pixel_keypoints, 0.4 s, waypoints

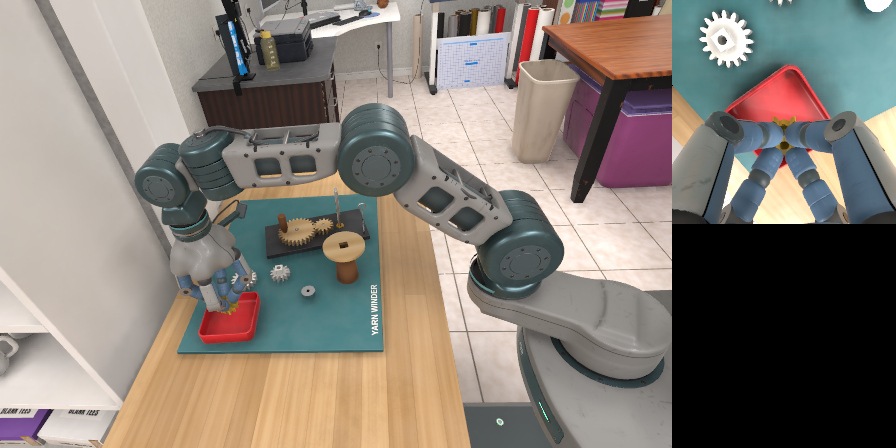R -206 133 709, 11 77 63, 18 60 -78, 11, tips 0 -15 156, 15 0 156, 0 15 156, -15 0 156. Base. Camera 607, -10 -78 -62

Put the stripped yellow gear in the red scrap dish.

R367539504388605497387617509t500508496i486500493m500486493r514500493 B500500500
